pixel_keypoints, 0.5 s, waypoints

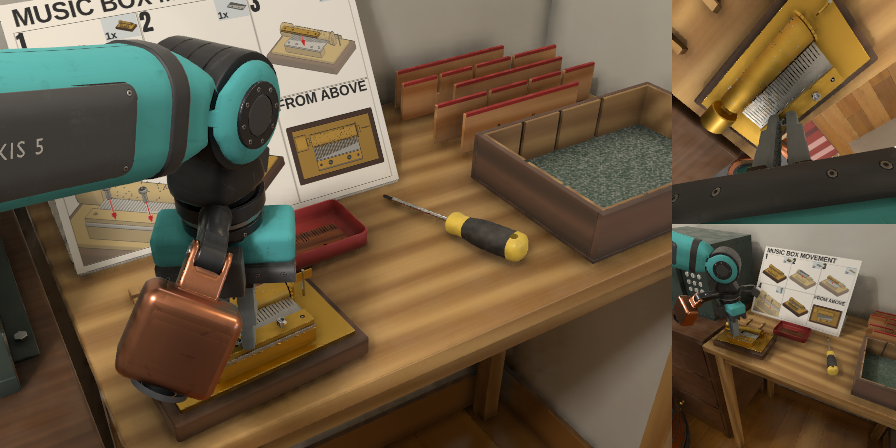R -87 96 670, 2 82 57, 100 -4 2, 8. Camera 524, -2 -83 -56

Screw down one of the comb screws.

R388493499381675484423646514
